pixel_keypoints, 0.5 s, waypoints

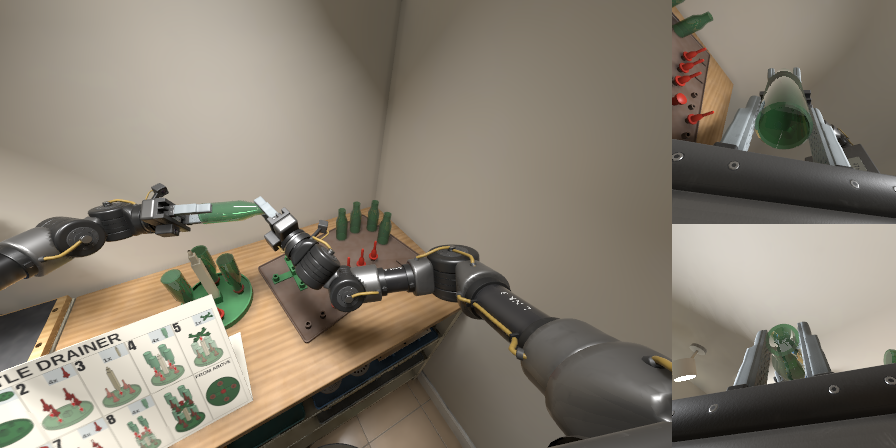R -181 -41 563, -68 -63 36, -4 53 85, 30. L -296 -26 548, 99 -10 12, 8 -29 -95, 49. Base. Head -9 40. Camera 712, 0 -76 -65

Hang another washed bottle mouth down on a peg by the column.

R457521500422458477430486519 L322490499369475507381488490 B500500500
